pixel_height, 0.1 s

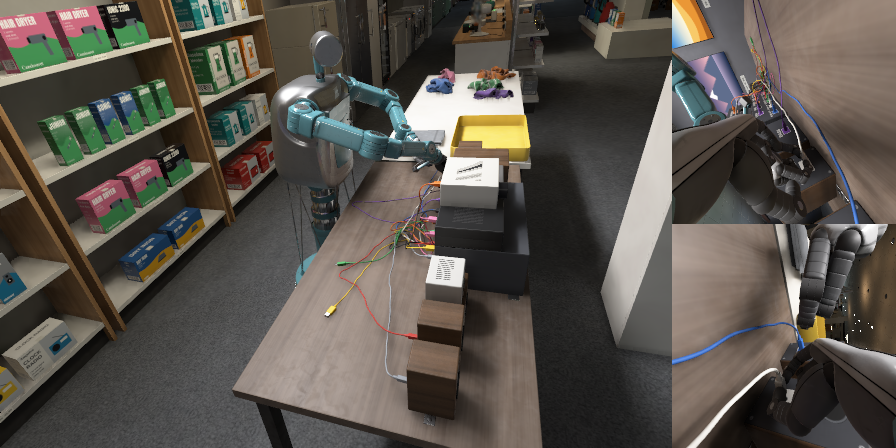R 415 789 1584, 56 81 -17, 30 0 95, 2, tips 20 34 106, 20 56 108, 7 45 62. L 356 746 1654, 83 44 -36, 39 1 92, 33, tips 15 -14 108, 16 -80 110, 6 -43 74. Base. Camera 830, -6 52 85, 99 12 0

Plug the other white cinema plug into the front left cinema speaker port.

R451175040499500495498t501519489i503482487m500500500 L433161083500500500501t500500501i500500500m500500500 B500500500
